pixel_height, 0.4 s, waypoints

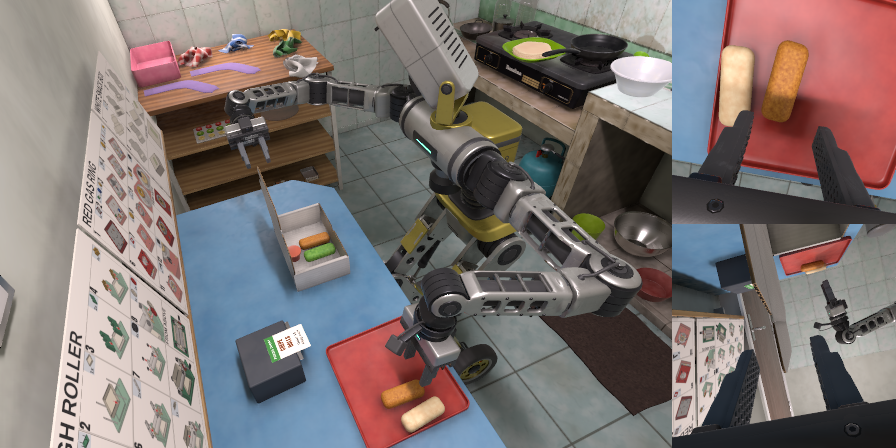R -261 594 902, 34 35 -88, 93 0 36, 43. L 89 734 381, -16 98 -7, -37 0 93, 49. Base. Camera 832, -6 68 73, 100 9 0

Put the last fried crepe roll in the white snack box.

L403385039500497500497 B500500500
